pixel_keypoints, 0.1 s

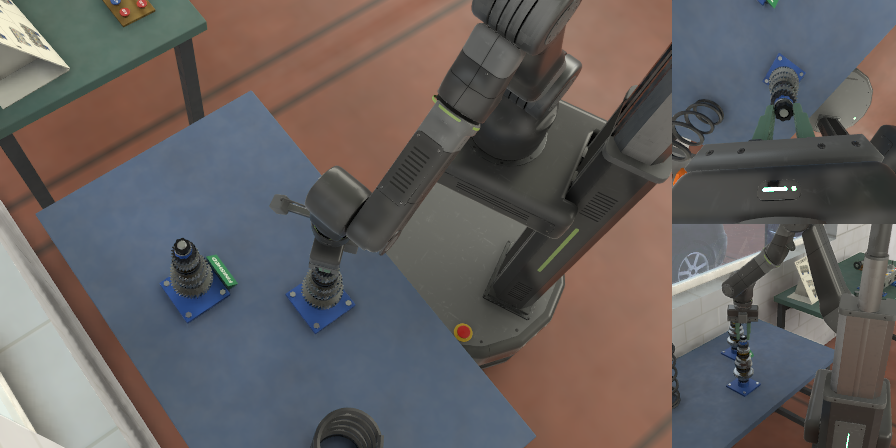R -13 56 1250, -7 40 91, 23 -88 41, 26. Base. Camera 1397, 7 -41 -91

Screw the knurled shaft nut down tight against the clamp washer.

R496505500484560502499535498
